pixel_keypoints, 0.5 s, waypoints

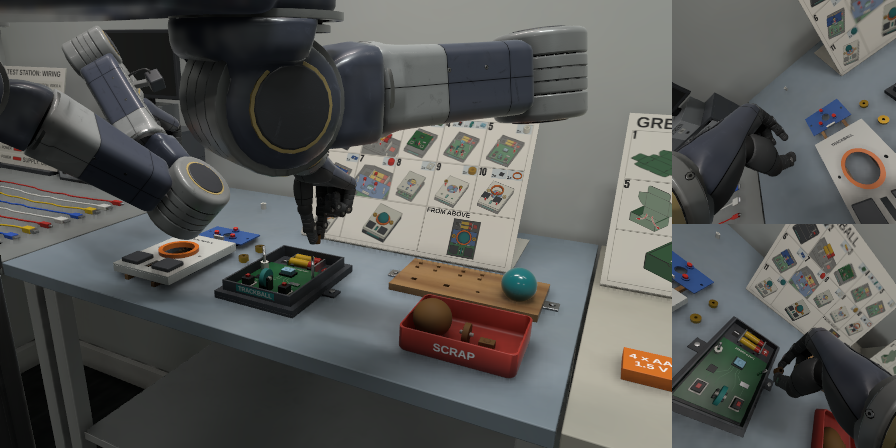R -29 13 850, -1 95 32, 47 -28 84, 1, tips 15 34 124, 16 57 126, 6 44 66, -10 40 58, -21 40 52. L -318 -101 1018, 0 95 32, -46 28 -84, 11, tips 15 -29 124, 15 -65 126, 7 -43 74, -10 -40 66, -22 -39 60. Base. Camera 382, 0 -95 -32

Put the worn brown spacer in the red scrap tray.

R544398413539523418544519415t501510497i502488496m500500497r499502498l500501499 L323320499322420497336415502t500500500i500500500m500500499l500500500 B500500500
